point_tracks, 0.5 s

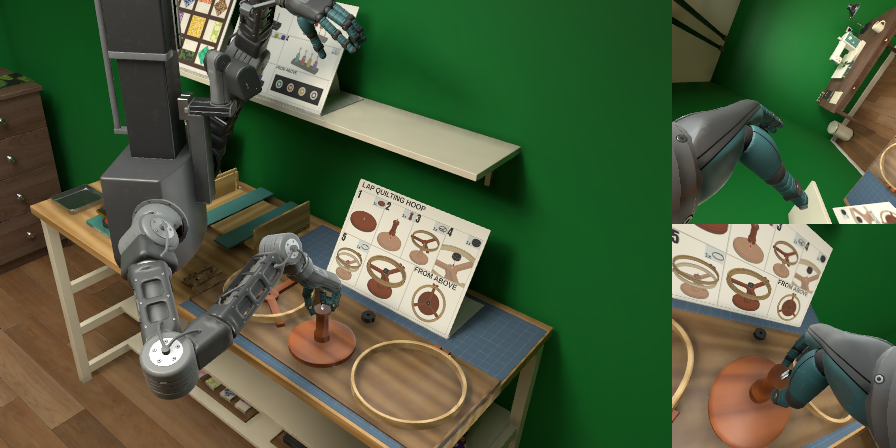R -32 205 1558, -3 86 51, 96 -12 25, 22, tips 14 21 124, 16 71 125, 6 44 65, -10 42 57. L 1 -354 1308, 54 72 43, -53 -10 84, 96, tips 15 12 123, 21 -106 124, 4 -106 125, -13 -107 122. Base. Camera 1098, 3 -86 -51
0: (322.8, 266.5, 1.497)
1: (313.6, 308.7, 1.553)
2: (330.2, 306.1, 1.563)
3: (0.014, 0.021, 0.124)
4: (0.016, 0.071, 0.125)
5: (0.006, 0.044, 0.065)
6: (-0.010, 0.042, 0.057)
10: (302.5, -2.7, 1.257)
11: (321.0, 52.5, 1.357)
12: (351.6, 45.0, 1.259)
13: (0.015, 0.012, 0.123)
14: (0.021, -0.106, 0.124)
15: (0.004, -0.106, 0.125)
16: (-0.013, -0.107, 0.122)
base: (0.000, 0.000, 0.000)

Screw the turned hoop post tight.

0: (322.6, 266.3, 1.498)
1: (317.3, 305.3, 1.565)
2: (326.5, 309.1, 1.553)
3: (0.017, 0.041, 0.120)
4: (0.018, 0.051, 0.119)
5: (0.006, 0.045, 0.063)
6: (-0.010, 0.043, 0.055)
10: (302.3, -2.8, 1.256)
11: (320.9, 52.4, 1.356)
12: (351.4, 44.9, 1.259)
